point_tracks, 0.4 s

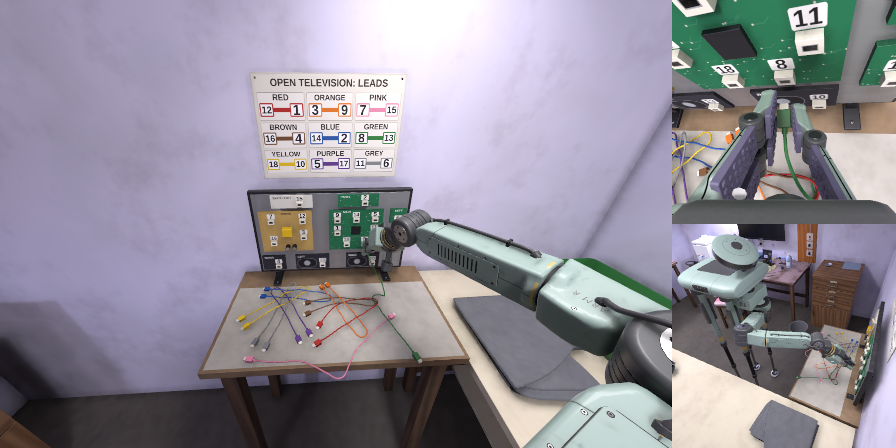R 107 79 724, -25 29 92, 96 16 21, 13. Base. Head -3 27. Camera 566, 0 -89 -45
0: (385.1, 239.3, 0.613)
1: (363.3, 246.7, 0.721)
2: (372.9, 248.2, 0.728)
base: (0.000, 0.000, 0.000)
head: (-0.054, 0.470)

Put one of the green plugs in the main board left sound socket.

0: (381.1, 236.9, 0.616)
1: (364.4, 244.9, 0.728)
2: (370.3, 246.1, 0.730)
